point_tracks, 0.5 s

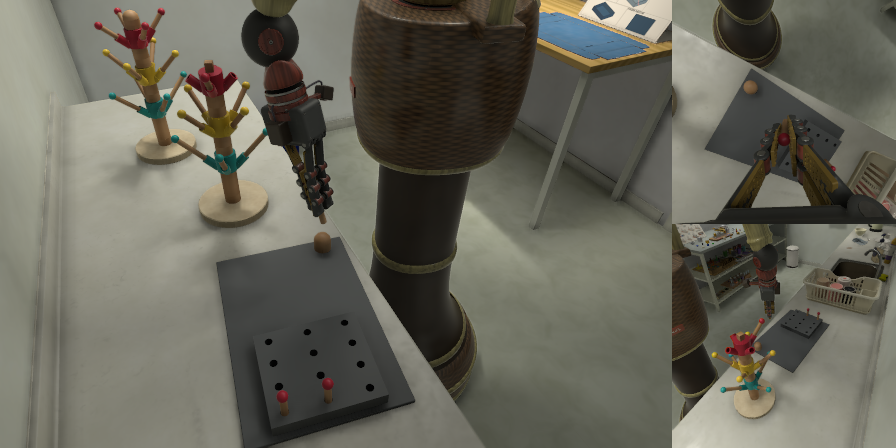R -35 -41 817, 22 82 52, 76 19 -62, 12. Base. Camera 697, -1 -76 -65
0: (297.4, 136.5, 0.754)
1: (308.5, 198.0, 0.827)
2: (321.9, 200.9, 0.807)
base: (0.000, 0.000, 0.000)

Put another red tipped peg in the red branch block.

0: (266.7, 61.8, 0.832)
1: (294.1, 124.3, 0.876)
2: (293.3, 125.4, 0.857)
